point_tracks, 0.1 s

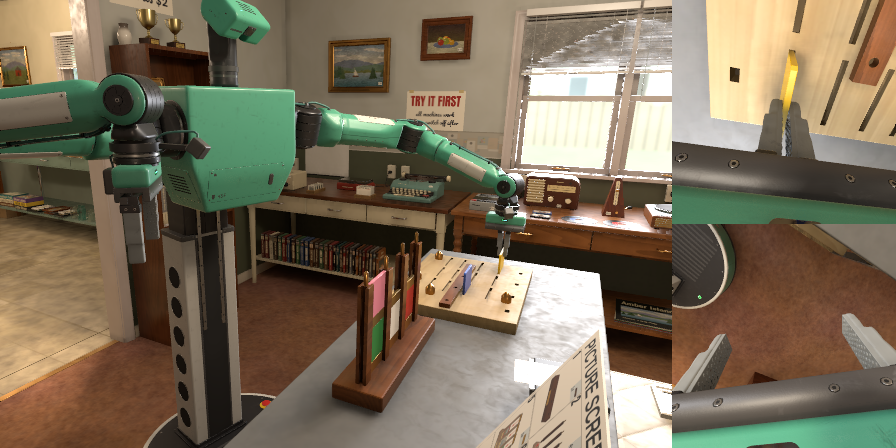R -290 28 702, -1 97 25, 20 25 -95, 110. L 516 87 1434, -1 97 24, -89 -12 44, 5. Base. Camera 527, 1 -97 -25
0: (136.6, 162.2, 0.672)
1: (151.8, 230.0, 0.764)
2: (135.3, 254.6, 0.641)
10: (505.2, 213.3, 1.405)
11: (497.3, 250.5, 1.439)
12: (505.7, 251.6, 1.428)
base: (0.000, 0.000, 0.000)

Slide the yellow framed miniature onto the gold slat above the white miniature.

0: (136.4, 162.2, 0.672)
1: (151.7, 230.0, 0.764)
2: (135.2, 254.6, 0.641)
10: (505.3, 207.5, 1.398)
11: (498.1, 245.1, 1.431)
12: (504.9, 246.0, 1.422)
